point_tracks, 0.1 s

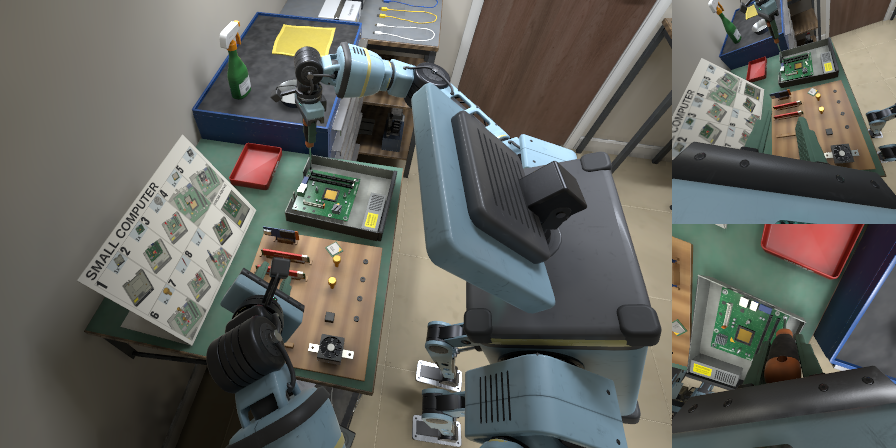R -76 -259 1099, -4 61 79, -37 -75 55, 33. L -106 90 655, 0 -31 95, 81 56 18, 35. Base. Camera 911, 0 -59 -81
0: (308.0, 96.8, 1.003)
1: (311.5, 138.8, 1.084)
2: (305.5, 127.4, 1.113)
10: (260.1, 313.0, 0.541)
11: (286.6, 283.7, 0.660)
12: (259.7, 266.8, 0.650)
base: (0.000, 0.000, 0.000)

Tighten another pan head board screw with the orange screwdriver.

0: (306.8, 96.9, 1.005)
1: (311.0, 134.8, 1.096)
2: (305.8, 131.8, 1.103)
10: (259.9, 313.6, 0.542)
11: (286.4, 284.3, 0.661)
12: (259.6, 267.4, 0.651)
